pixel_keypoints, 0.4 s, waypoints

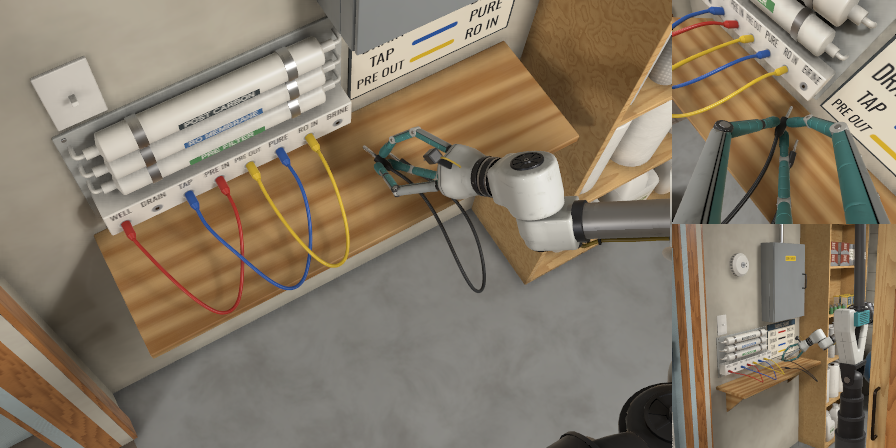R 82 -104 1403, -66 -16 73, 60 -69 39, 13, tips 0 -14 199, 9 6 199, -12 7 199. Base. Camera 2092, 0 -43 -90

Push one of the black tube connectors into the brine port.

R572417486525400497534393493t500506498i499498500m507493497 B500500500
